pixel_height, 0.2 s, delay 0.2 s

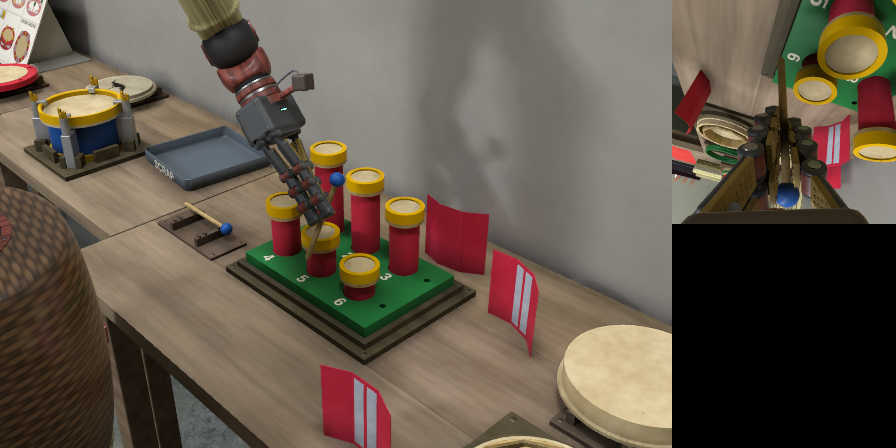R -36 545 1004, 46 76 -46, 49 22 85, 7. Base. Camera 732, -1 50 87, 100 2 0

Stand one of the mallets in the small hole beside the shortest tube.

R360212193506478470493 B500500500
